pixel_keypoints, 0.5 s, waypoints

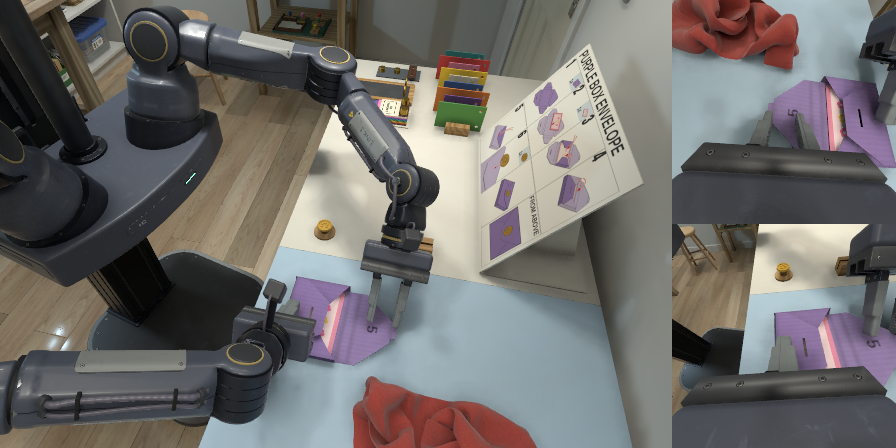R -73 140 700, 17 -19 97, 98 17 -14, 0. L 80 156 703, -20 98 8, -97 -21 8, 32. Base. Camera 650, 1 -66 -75

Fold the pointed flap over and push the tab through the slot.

R433675514449626512460630512 L563537504533634504560644505 B500500500
